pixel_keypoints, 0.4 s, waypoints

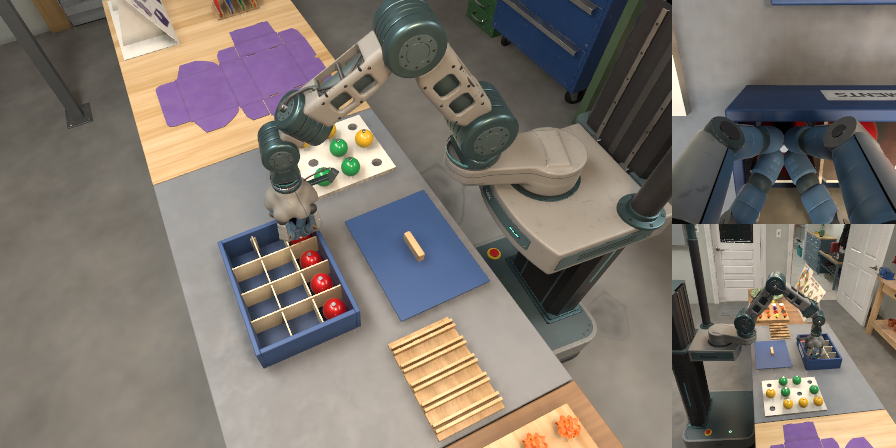R -86 11 1051, 7 57 82, -36 78 -52, 7, tips 0 -14 157, 13 0 157, 0 13 157, -13 0 157. Base. Camera 931, -7 -57 -82

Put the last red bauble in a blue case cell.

R453456499464497501458514498t500497500i503500500m500503501r497500500 B500500500
